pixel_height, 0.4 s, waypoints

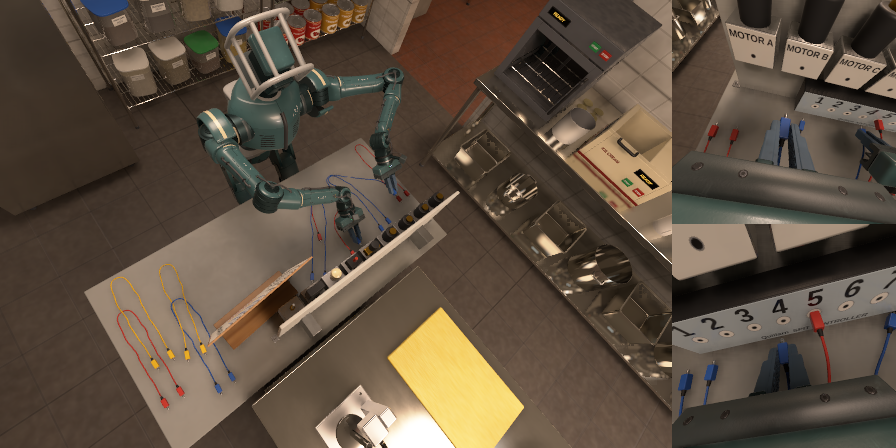R 317 1202 479, 46 68 -57, -78 1 -62, 13. L 445 1097 663, 46 68 -57, -78 0 -62, 13. Base. Camera 1267, 17 90 40, 98 -19 0

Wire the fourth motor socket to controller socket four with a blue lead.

R359242069500500500487 L392188170500500500487 B500500500
